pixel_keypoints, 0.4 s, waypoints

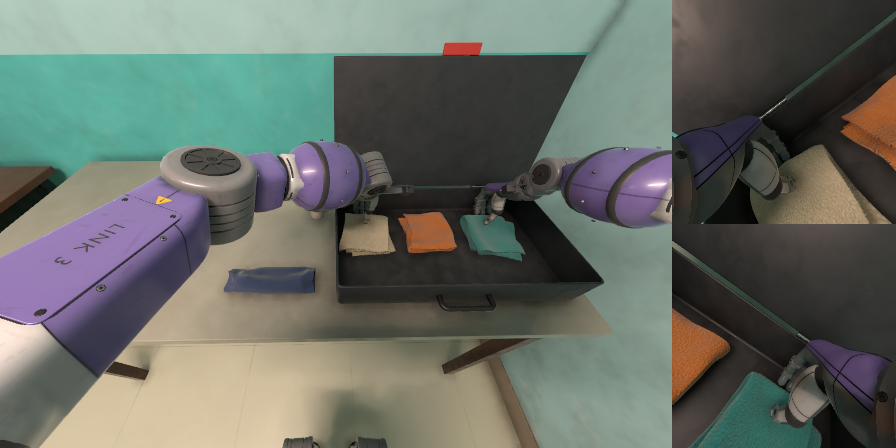R 433 -25 659, 0 74 67, 0 -67 74, 29, tips 15 25 124, 21 68 125, 4 68 126, -13 69 122. L 88 -24 658, -1 74 67, -3 67 -74, 22, tips 15 -30 124, 21 -70 125, 4 -65 125, -12 -63 122. Base. Head 0 49. Camera 519, 0 -66 -75

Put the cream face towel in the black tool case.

R679405398658473417650456419t501500500i500500500m500501500 L535405398530473412529456424t500505500i500501501m500496500r500494500 B500500500
